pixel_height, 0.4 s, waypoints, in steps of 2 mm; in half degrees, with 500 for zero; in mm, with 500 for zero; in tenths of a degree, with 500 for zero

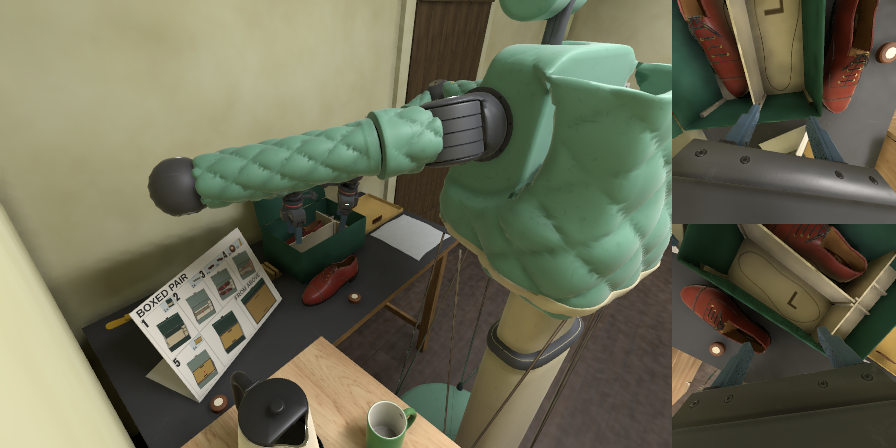R 27 701 1145, -16 99 6, -5 -7 100, 90. L -137 722 1070, 0 100 0, 44 0 -90, 65. Base. Camera 1707, 1 53 85, 100 -1 0

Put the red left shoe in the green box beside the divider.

R335239488498451488500 L278266477499523500500 B500500500
